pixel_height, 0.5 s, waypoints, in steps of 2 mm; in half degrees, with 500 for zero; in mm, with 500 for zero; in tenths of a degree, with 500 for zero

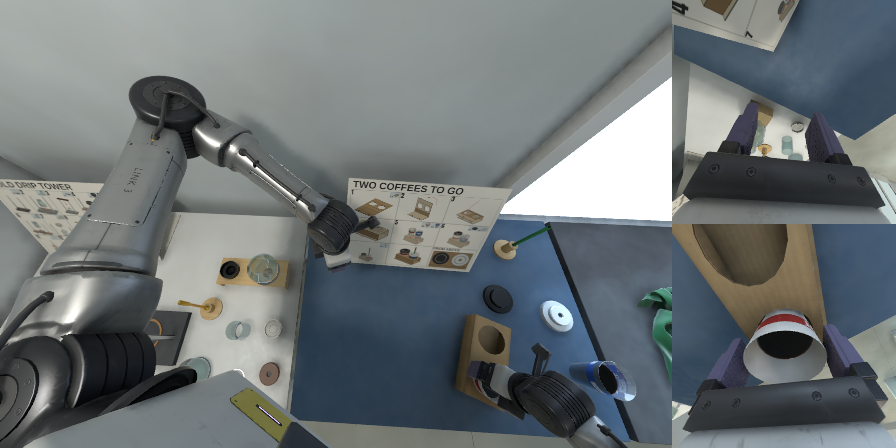R 383 660 -108, 0 100 0, 84 0 -54, 88. L -5 544 177, 0 100 0, 29 0 -96, 60. Base. Camera 1522, 0 90 44, 100 0 0

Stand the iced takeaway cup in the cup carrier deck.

R543385459500500500506 L333254489500500500500 B500500500
